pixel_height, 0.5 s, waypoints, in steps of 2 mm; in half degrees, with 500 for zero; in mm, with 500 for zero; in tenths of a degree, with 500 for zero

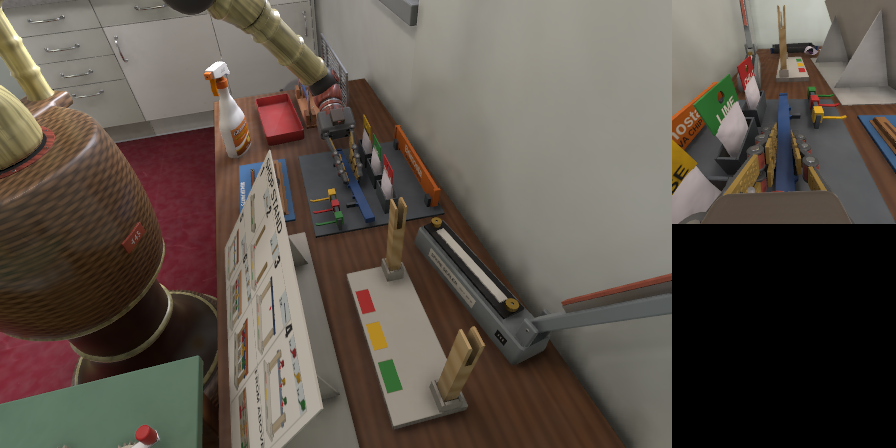R 7 569 733, 23 47 -85, -97 0 -26, 21. Base. Camera 1253, -4 71 70, 100 5 0

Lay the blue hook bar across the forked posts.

R351141409475502539479 B500500500
